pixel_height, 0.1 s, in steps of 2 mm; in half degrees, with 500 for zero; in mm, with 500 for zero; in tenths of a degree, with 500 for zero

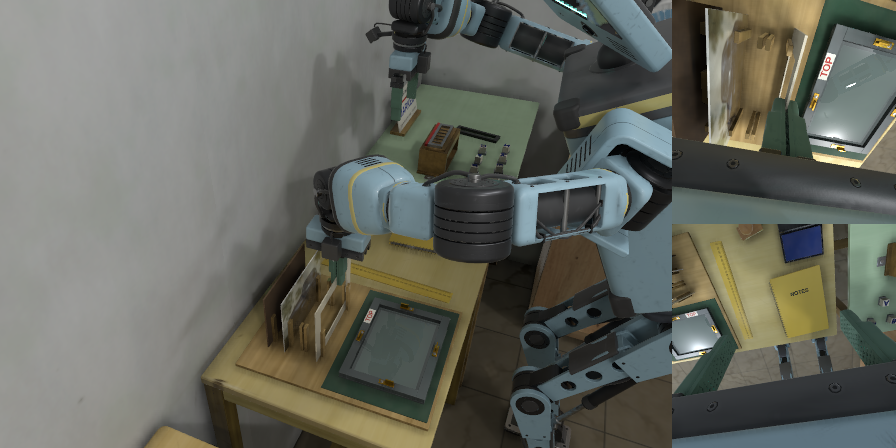R 148 491 1104, 0 100 0, 37 0 93, 110. L 6 711 790, 0 100 -1, 93 0 -37, 1. Base. Camera 1588, 0 59 80, 100 0 0

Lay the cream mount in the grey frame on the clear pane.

R403102549 L337263454501500500499
